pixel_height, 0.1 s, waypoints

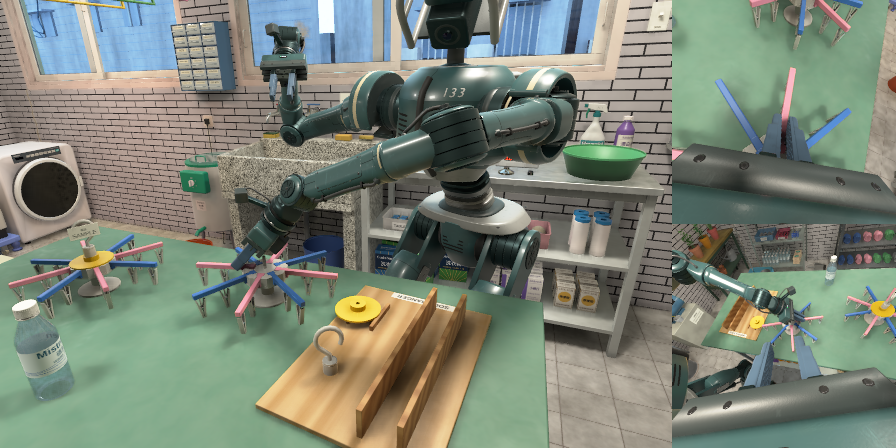R -133 71 1022, -4 61 -79, -100 0 5, 30. L -216 382 766, -67 73 12, 17 0 99, 9. Base. Camera 462, -1 37 93, 100 4 0

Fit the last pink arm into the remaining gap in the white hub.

R280094391500498499501 L239264074500500500491 B500500500
